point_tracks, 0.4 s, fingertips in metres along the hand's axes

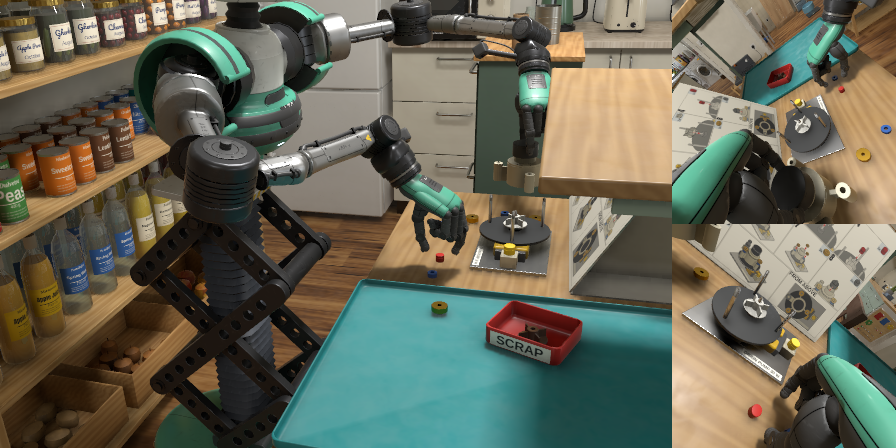R 181 38 1209, 5 92 38, 95 8 -32, 23, tips 15 20 124, 15 73 126, 7 43 74, -10 40 66, -21 39 60. L 373 -156 1359, 5 92 39, 8 -40 91, 27, tips 15 -17 124, 14 -74 125, 6 -45 63, -10 -43 56, -22 -42 51. Base. Camera 558, -5 -92 -39
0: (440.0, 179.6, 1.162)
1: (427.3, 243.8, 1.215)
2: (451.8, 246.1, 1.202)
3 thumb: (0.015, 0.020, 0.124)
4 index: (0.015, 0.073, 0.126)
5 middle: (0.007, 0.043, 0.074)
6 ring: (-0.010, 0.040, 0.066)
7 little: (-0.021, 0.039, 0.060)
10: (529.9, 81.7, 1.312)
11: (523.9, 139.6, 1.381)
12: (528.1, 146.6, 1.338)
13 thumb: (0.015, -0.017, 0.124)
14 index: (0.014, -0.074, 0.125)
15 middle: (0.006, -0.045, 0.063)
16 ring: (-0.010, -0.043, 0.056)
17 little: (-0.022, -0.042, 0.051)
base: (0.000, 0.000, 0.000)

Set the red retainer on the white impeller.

0: (440.9, 175.8, 1.179)
1: (428.3, 239.3, 1.232)
2: (452.4, 241.6, 1.218)
3 thumb: (0.016, 0.020, 0.124)
4 index: (0.015, 0.072, 0.126)
5 middle: (0.007, 0.044, 0.074)
7 little: (-0.021, 0.039, 0.059)
10: (529.9, 81.7, 1.311)
11: (524.5, 140.6, 1.374)
12: (527.5, 145.4, 1.344)
13 thumb: (0.016, -0.041, 0.119)
14 index: (0.018, -0.052, 0.120)
16 ring: (-0.010, -0.043, 0.055)
17 little: (-0.021, -0.041, 0.051)
